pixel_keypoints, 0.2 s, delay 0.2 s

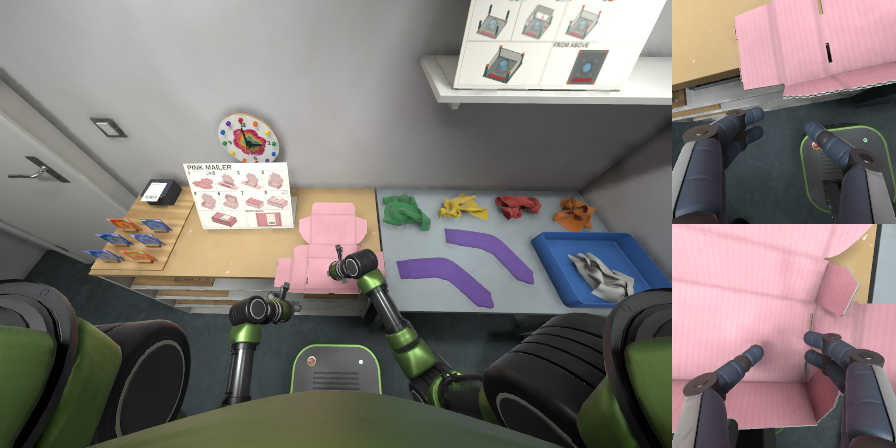R 35 178 871, 14 20 97, 96 -27 -8, 44, tips 0 -31 145, 12 30 146, -12 30 146. L -187 282 824, -9 11 99, 94 33 5, 44, tips 0 31 145, 12 -30 146, -12 -30 146. Base. Camera 1686, 0 -55 -83

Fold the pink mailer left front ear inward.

R508560555500565545516564547t500500500i500500500m500500500 L442620526457613523438604522t500500499i500500500m500500500
